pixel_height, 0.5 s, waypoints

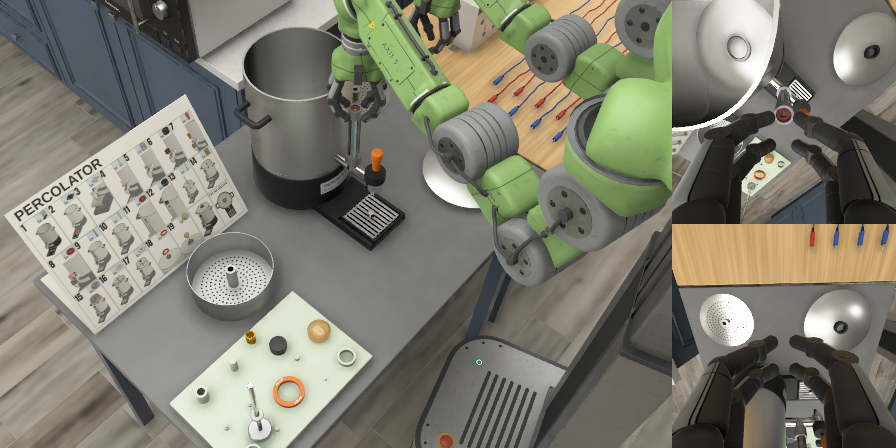R 217 986 1217, 0 100 0, 75 0 -67, 12, tips 19 -14 146, 18 14 147, -18 14 147, -18 -14 146. L 46 924 947, 0 100 0, 100 0 -2, 19, tips 19 17 147, 18 -18 146, -18 -17 147, -18 17 147. Base. Camera 1256, 1 81 59, 100 -1 0

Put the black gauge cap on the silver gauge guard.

R431041270t500500500i500500500m500500500 L324185252496565500524t500513500i500488500m500487500r500513500 B500500500
